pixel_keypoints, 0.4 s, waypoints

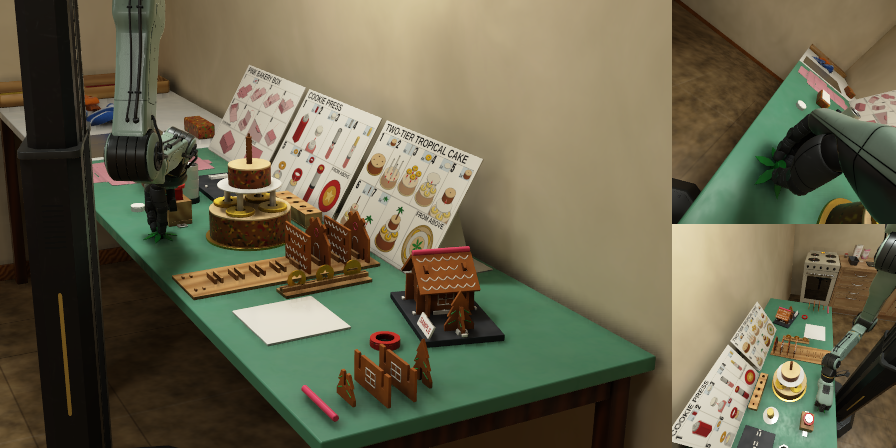R -429 5 2577, 0 95 32, -41 -29 86, 9, tips 20 42 149, 31 70 150, 8 70 150, -13 49 79. Base. Camera 855, 0 -95 -32

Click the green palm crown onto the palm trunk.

R322428500325501501323497498t500507498i500496499m500498500r500500497 B500500500
